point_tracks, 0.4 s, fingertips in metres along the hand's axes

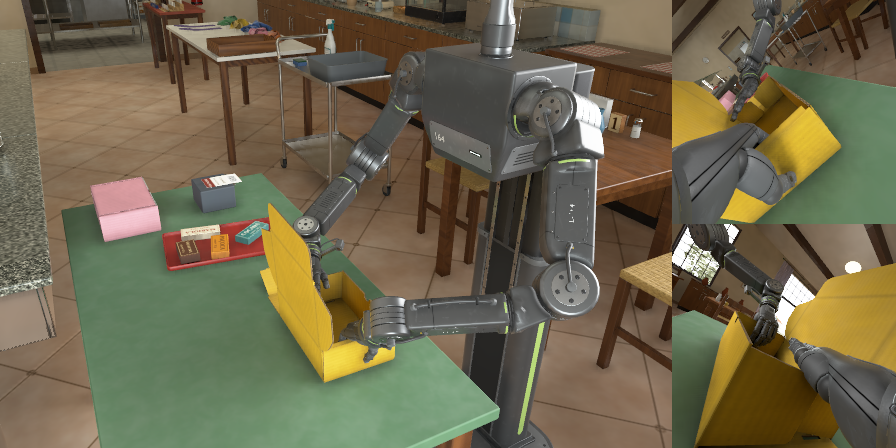R -37 185 1315, 20 98 -10, -11 -8 -99, 24, tips 42 89 62, 23 122 80, 4 129 85, -14 122 82, -34 103 72. L 57 267 1148, -3 86 51, 43 47 -77, 4, tips 14 -33 102, 18 -49 104, 3 -50 103, -11 -50 101, -23 -51 91. Base. Camera 796, 0 -89 -46
0: (309.0, 252.3, 1.327)
1: (320.4, 302.7, 1.337)
2: (317.7, 303.9, 1.294)
3 thumb: (0.042, 0.089, 0.062)
4 index: (0.023, 0.122, 0.080)
5 middle: (0.004, 0.129, 0.085)
6 ring: (-0.014, 0.122, 0.082)
7 little: (-0.034, 0.103, 0.072)
10: (366.6, 309.2, 1.086)
11: (366.1, 359.7, 1.138)
12: (360.5, 352.1, 1.157)
13 thumb: (0.014, -0.033, 0.102)
14 index: (0.018, -0.049, 0.104)
15 middle: (0.003, -0.050, 0.103)
16 ring: (-0.011, -0.050, 0.101)
17 little: (-0.023, -0.051, 0.091)
base: (0.000, 0.000, 0.000)

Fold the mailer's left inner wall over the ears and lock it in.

0: (308.9, 253.2, 1.330)
1: (321.3, 303.4, 1.339)
2: (318.3, 304.5, 1.294)
3 thumb: (0.042, 0.088, 0.063)
5 middle: (0.003, 0.129, 0.085)
7 little: (-0.035, 0.101, 0.074)
10: (366.4, 316.0, 1.092)
11: (365.0, 364.2, 1.149)
12: (360.4, 357.4, 1.164)
13 thumb: (0.015, -0.047, 0.096)
14 index: (0.017, -0.042, 0.101)
15 middle: (0.003, -0.051, 0.104)
16 ring: (-0.010, -0.048, 0.101)
17 little: (-0.022, -0.051, 0.092)
